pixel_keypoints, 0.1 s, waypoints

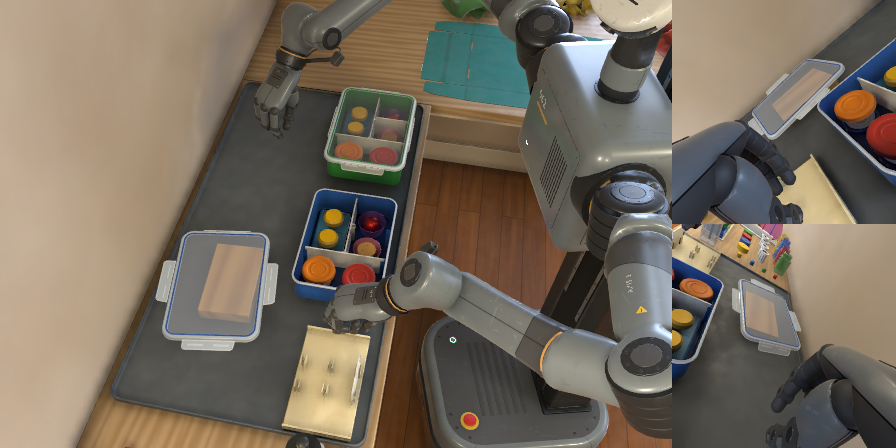R -115 -203 1424, 0 63 78, -61 62 -50, 4, tips 17 32 124, 25 60 125, 6 44 75, -13 40 67. L 33 173 1166, -2 63 78, 98 18 -12, 19, tips 16 -29 124, 25 -64 125, 6 -64 125, -13 -40 66. Camera 1126, 0 -63 -78

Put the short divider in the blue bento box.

R441290501450351501441362499t500500500i500499500m500500500r500500500 L523645467531703471505693471t500500500i500500500m500500500r500500500
